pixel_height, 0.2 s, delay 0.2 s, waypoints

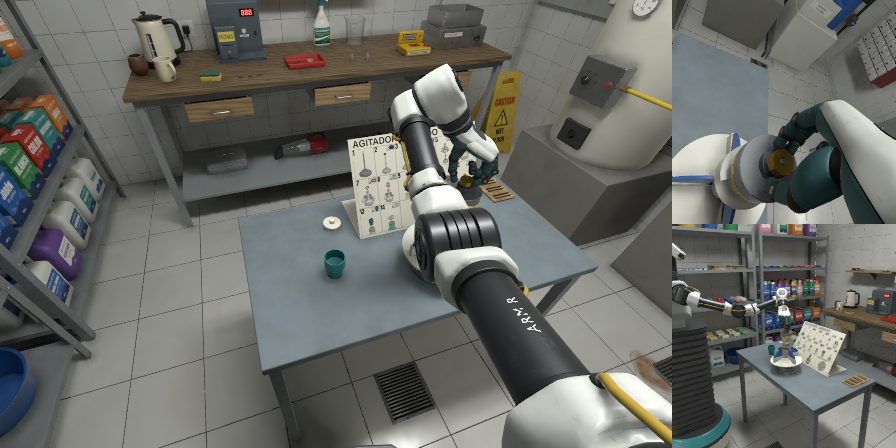R 296 428 592, 0 100 0, 100 0 -10, 32, tips 15 23 124, 23 70 126, 6 71 125, -10 40 66, -21 39 59. Base. Head -18 42. Camera 733, 1 70 72, 100 -1 0

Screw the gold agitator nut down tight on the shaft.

R466177304500461501501t500500500i500500500m500500500r500500500l500500500 B500501500
